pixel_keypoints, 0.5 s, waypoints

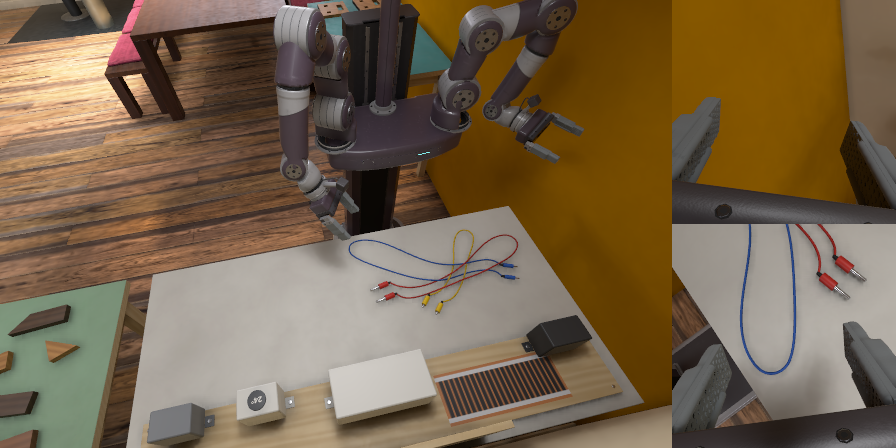R 35 -6 906, 60 61 51, -27 76 -59, 88. L 651 -225 937, 68 60 -41, -67 74 -2, 94. Base. Camera 897, -5 -60 -79

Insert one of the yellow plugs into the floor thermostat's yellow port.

R507520447530561441504593453 L688350500
